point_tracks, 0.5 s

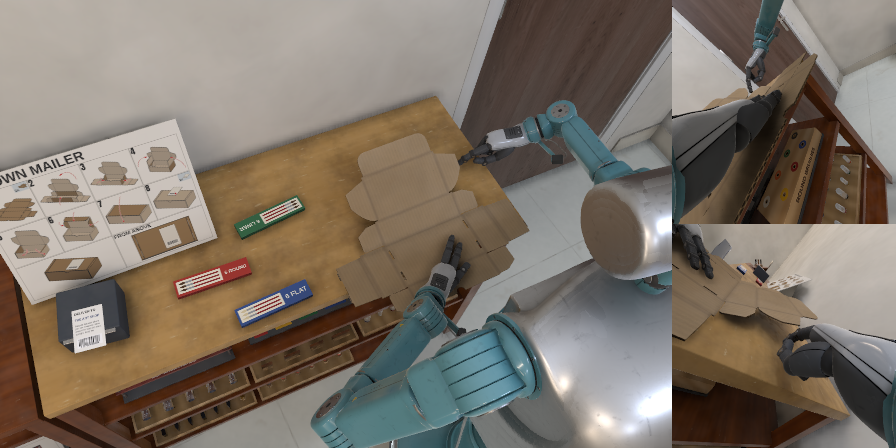R 369 -159 1438, -41 48 78, -91 -14 -39, 0, tips 33 78 94, 28 109 122, 5 40 64. L 247 144 1327, 8 23 97, -36 91 -19, 33, tips 55 -104 74, 26 -147 92, 4 -158 96. Base. Camera 1964, 3 -50 -87
0: (508.6, 133.1, 1.345)
1: (481.6, 162.1, 1.442)
2: (475.3, 160.7, 1.434)
3: (0.033, 0.078, 0.094)
4: (0.028, 0.109, 0.122)
5: (0.005, 0.040, 0.064)
10: (444.3, 276.8, 1.210)
11: (435.2, 294.3, 1.322)
12: (442.6, 273.3, 1.332)
13: (0.055, -0.104, 0.074)
14: (0.026, -0.147, 0.092)
15: (0.004, -0.158, 0.096)
base: (0.000, 0.000, 0.000)

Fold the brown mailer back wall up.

0: (496.0, 133.5, 1.316)
1: (469.7, 164.3, 1.411)
2: (463.4, 163.5, 1.403)
3: (0.033, 0.078, 0.095)
4: (0.028, 0.109, 0.121)
5: (0.005, 0.040, 0.065)
10: (444.3, 277.2, 1.217)
11: (435.5, 293.5, 1.328)
12: (440.5, 279.2, 1.336)
13: (0.055, -0.104, 0.075)
14: (0.029, -0.136, 0.105)
15: (0.006, -0.145, 0.111)
